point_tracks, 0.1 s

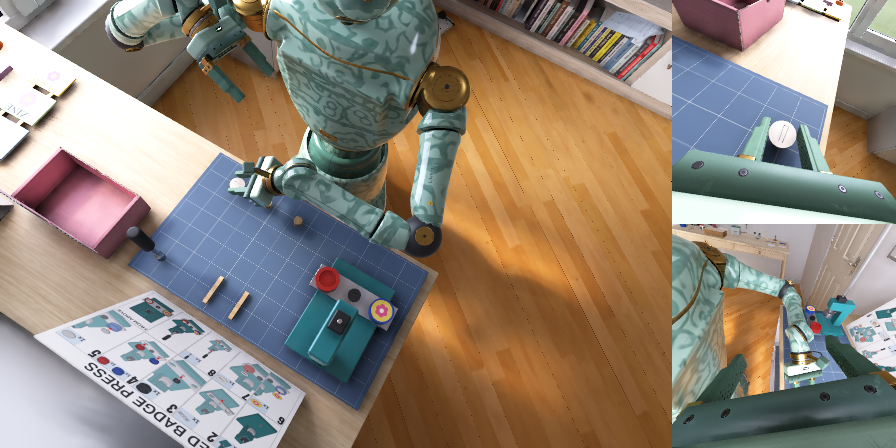R -164 -283 818, 66 68 31, -36 65 -67, 110. L -245 -102 1023, -80 -2 59, 28 -89 35, 37. Base. Camera 1815, 8 -35 -93
0: (206.6, 30.5, 0.780)
1: (267.7, 67.5, 0.861)
2: (235.2, 95.2, 0.774)
10: (270.7, 179.9, 0.952)
11: (240.5, 172.0, 1.033)
12: (232.1, 191.9, 1.013)
base: (0.000, 0.000, 0.000)

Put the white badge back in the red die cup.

0: (206.7, 30.4, 0.780)
1: (267.8, 67.5, 0.861)
2: (235.3, 95.1, 0.774)
10: (270.6, 180.1, 0.952)
11: (240.2, 172.8, 1.033)
12: (232.2, 191.6, 1.014)
